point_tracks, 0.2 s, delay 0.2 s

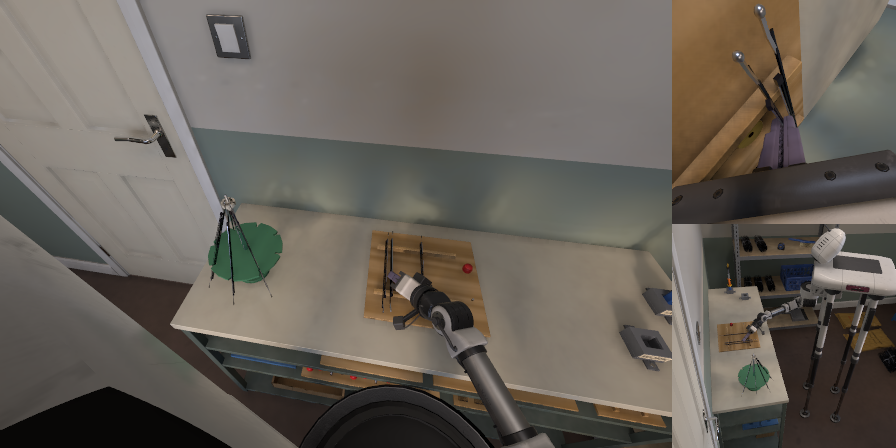R 163 149 781, -35 -22 91, -73 -54 -41, 2. Base. Head 30 47. Camera 709, 0 -68 -73
0: (419.5, 295.1, 0.672)
1: (395.3, 277.6, 0.786)
2: (390.2, 273.9, 0.777)
base: (0.000, 0.000, 0.000)
head: (0.525, 0.821)

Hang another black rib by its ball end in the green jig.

0: (413.1, 273.7, 0.628)
1: (389.6, 264.8, 0.745)
2: (384.9, 259.8, 0.739)
